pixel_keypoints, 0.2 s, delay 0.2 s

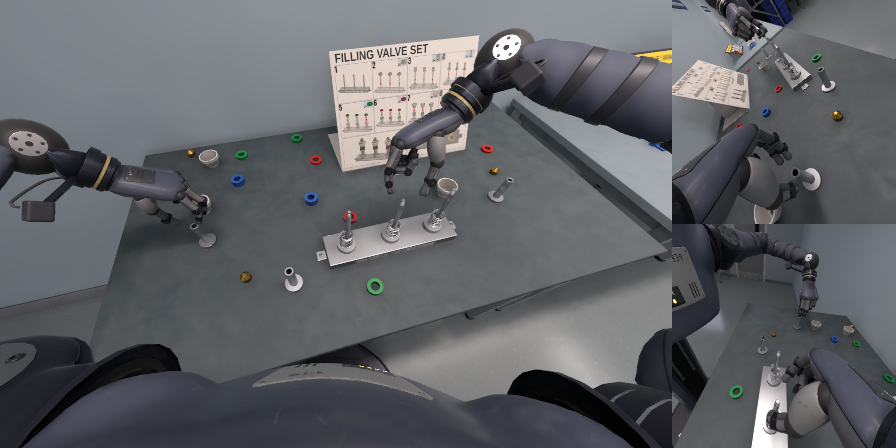R 131 -66 421, -3 87 49, -100 -5 3, 27, tips 15 18 125, 15 76 125, 6 44 74, -10 40 66, -21 39 59. L -319 -11 489, 0 55 83, -96 24 -16, 28, tips 15 -25 125, 24 -68 125, 6 -69 125, -10 -40 66, -22 -39 60. Base. Camera 502, 0 -55 -83

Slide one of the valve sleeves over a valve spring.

R584338501601447498539443503t500471499i507528500m499555551r500500500l500500499 L312430500340494501360488499t500500500i500500500m500500500r500500500l500500500 B500500500
